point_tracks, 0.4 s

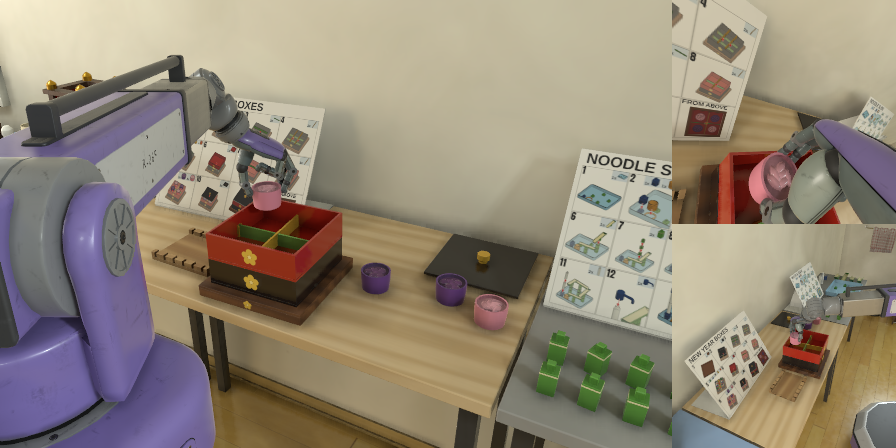R -136 -72 1118, 0 89 45, 92 -18 35, 52, tips 16 13 122, 24 80 123, 6 79 123, -8 29 64, -17 31 57. Base. Camera 619, 0 -89 -45
0: (262.5, 127.5, 1.065)
1: (248.3, 189.4, 1.106)
2: (283.3, 183.7, 1.131)
3: (0.016, 0.013, 0.122)
4: (0.024, 0.080, 0.123)
5: (0.006, 0.079, 0.123)
6: (-0.008, 0.029, 0.064)
7: (-0.017, 0.031, 0.057)
base: (0.000, 0.000, 0.000)

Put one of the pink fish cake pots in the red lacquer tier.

0: (263.1, 130.0, 1.067)
1: (252.6, 191.0, 1.111)
2: (280.3, 186.5, 1.131)
3: (0.016, 0.016, 0.121)
4: (0.024, 0.077, 0.123)
5: (0.007, 0.077, 0.123)
6: (-0.009, 0.030, 0.068)
7: (-0.017, 0.031, 0.063)
